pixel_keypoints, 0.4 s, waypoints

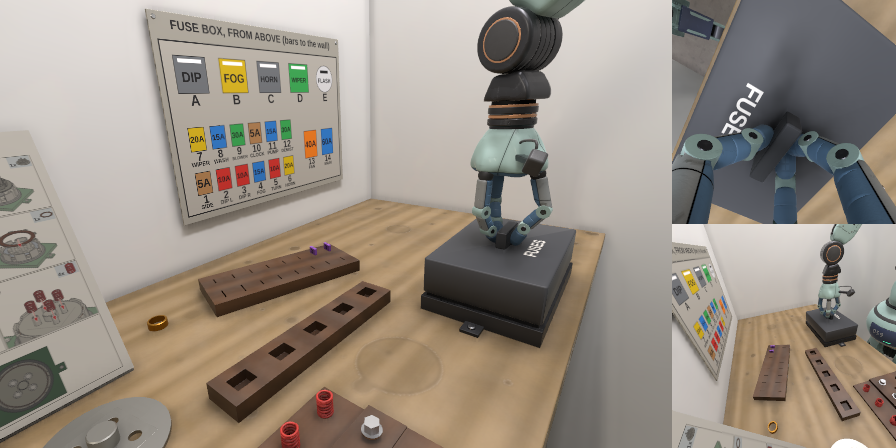R 239 14 530, 5 95 30, -80 -14 58, 6, tips 0 -18 146, 3 6 145, -7 6 143. Base. Camera 282, -4 -95 -31

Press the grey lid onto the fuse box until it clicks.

R670405510676531503649524516t500526485i478477477m523485480 B500500500
